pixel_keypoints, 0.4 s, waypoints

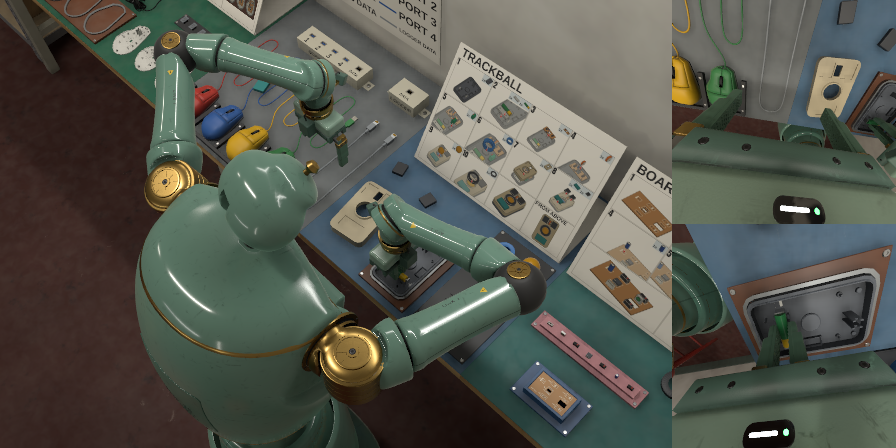R 131 99 1725, 9 53 84, 72 -62 31, 13. L -25 -172 1766, 10 53 84, 67 59 -45, 110. Base. Camera 1551, -9 -53 -84

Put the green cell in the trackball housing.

R559527502557574503563564501 L481328500 B500500500
